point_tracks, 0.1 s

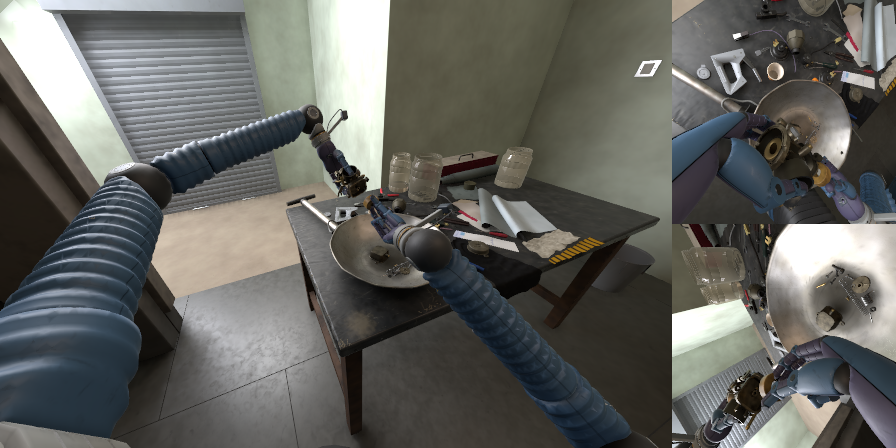R 110 -57 638, -49 -71 51, 18 49 85, 28, tips 16 22 144, 23 64 142, 7 64 142, -9 35 58. L 52 -140 697, 51 72 -47, -15 -46 -87, 76, tips 11 -11 142, 22 -102 142, 8 -101 141, -10 -98 137. Camera 538, -6 -84 -54
0: (400.5, 234.1, 0.577)
1: (373.4, 198.3, 0.618)
2: (374.0, 207.7, 0.658)
3: (0.016, 0.022, 0.144)
4: (0.023, 0.064, 0.142)
5: (0.007, 0.064, 0.142)
6: (-0.009, 0.035, 0.058)
10: (332.2, 155.8, 0.754)
11: (350.4, 167.6, 0.655)
12: (353.0, 187.4, 0.739)
13: (0.011, -0.011, 0.142)
14: (0.022, -0.102, 0.142)
15: (0.008, -0.101, 0.141)
16: (-0.010, -0.098, 0.137)

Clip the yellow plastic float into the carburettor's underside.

0: (400.5, 234.1, 0.576)
1: (373.5, 199.8, 0.624)
2: (373.9, 206.3, 0.652)
3: (0.016, 0.027, 0.144)
4: (0.023, 0.060, 0.141)
5: (0.006, 0.061, 0.141)
6: (-0.009, 0.035, 0.059)
10: (332.1, 155.5, 0.753)
11: (350.5, 169.0, 0.661)
12: (352.7, 185.7, 0.732)
13: (0.016, -0.045, 0.137)
14: (0.021, -0.066, 0.141)
15: (0.006, -0.083, 0.140)
16: (-0.010, -0.095, 0.137)
